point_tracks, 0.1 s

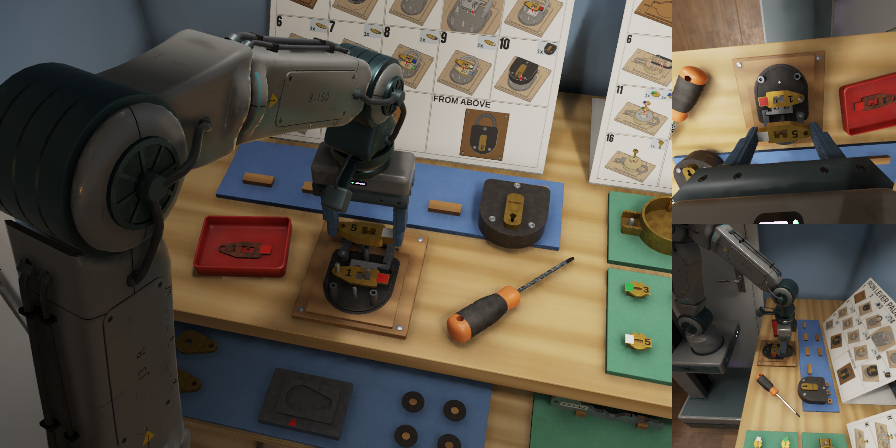R 37 7 880, 6 66 75, -97 -15 20, 72. Camera 1584, -6 -66 -75
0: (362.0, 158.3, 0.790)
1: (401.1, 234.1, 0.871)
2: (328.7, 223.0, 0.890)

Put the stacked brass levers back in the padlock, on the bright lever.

0: (356.6, 183.5, 0.773)
1: (391.0, 257.8, 0.855)
2: (328.9, 247.8, 0.871)
